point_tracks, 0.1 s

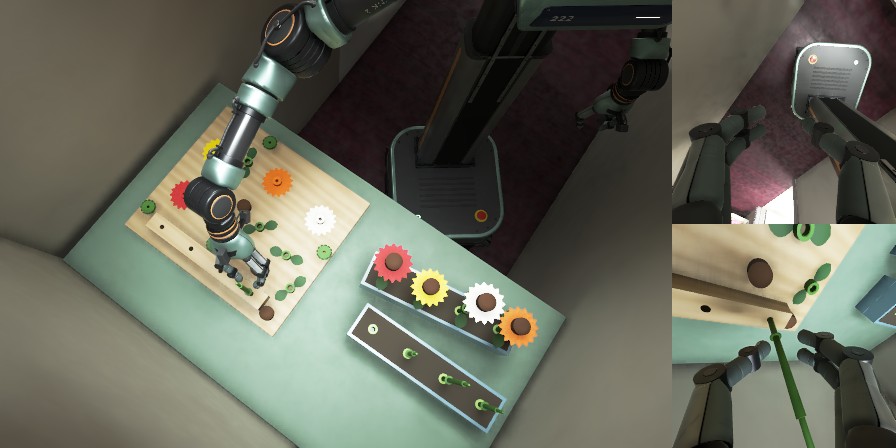R -189 115 1046, 16 68 72, 96 6 -28, 29, tips 0 -23 145, 12 23 146, -12 22 146. L 681 -268 1296, 2 26 97, -100 4 1, 39, tips 0 29 145, 12 -28 147, -12 -28 147. Base. Camera 1168, 1 -25 -97
0: (229.2, 240.2, 0.960)
1: (236.6, 275.6, 1.053)
2: (257.3, 277.7, 1.039)
3: (0.000, -0.023, 0.145)
4: (0.012, 0.023, 0.146)
5: (-0.012, 0.022, 0.146)
10: (615.1, 99.7, 1.180)
11: (579.8, 122.8, 1.296)
12: (602.2, 121.9, 1.295)
13: (0.000, 0.029, 0.145)
14: (0.012, -0.028, 0.147)
15: (-0.012, -0.028, 0.147)
base: (0.000, 0.000, 0.000)

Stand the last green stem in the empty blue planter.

0: (225.8, 252.3, 0.961)
1: (235.2, 286.8, 1.052)
2: (252.4, 288.9, 1.041)
3: (0.000, -0.020, 0.145)
4: (0.012, 0.018, 0.146)
5: (-0.012, 0.018, 0.146)
10: (615.1, 99.9, 1.180)
11: (579.8, 122.9, 1.296)
12: (602.3, 122.0, 1.295)
13: (0.000, 0.029, 0.146)
